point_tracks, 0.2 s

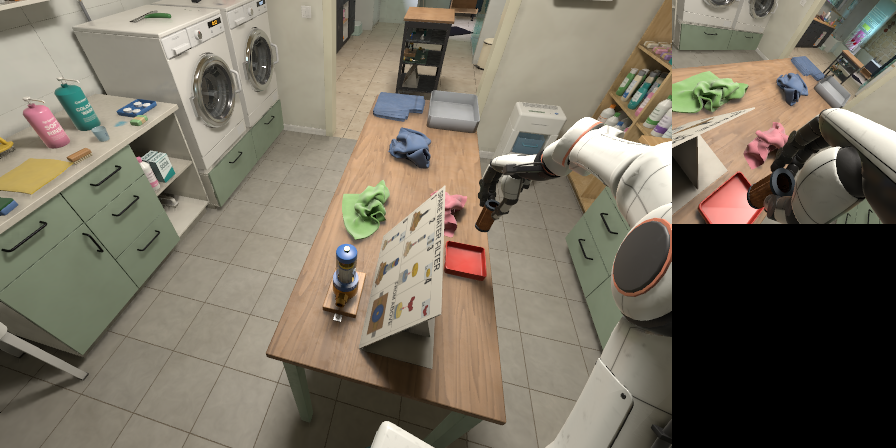R 421 -49 824, 0 71 71, -6 -70 71, 29, tips 22 38 177, 34 87 178, 9 89 179, -14 60 80, -31 59 72. Camera 817, 0 -70 -71
0: (509.1, 167.4, 0.739)
1: (495.2, 210.8, 0.807)
2: (487.6, 198.9, 0.841)
3: (0.022, 0.038, 0.177)
4: (0.034, 0.087, 0.178)
5: (0.009, 0.089, 0.179)
6: (-0.014, 0.060, 0.080)
7: (-0.031, 0.059, 0.072)

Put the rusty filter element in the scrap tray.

0: (502.1, 184.6, 0.782)
1: (488.7, 222.2, 0.856)
2: (482.8, 213.9, 0.879)
3: (0.024, 0.063, 0.170)
4: (0.032, 0.075, 0.174)
5: (0.008, 0.075, 0.173)
6: (-0.015, 0.060, 0.080)
7: (-0.030, 0.059, 0.072)
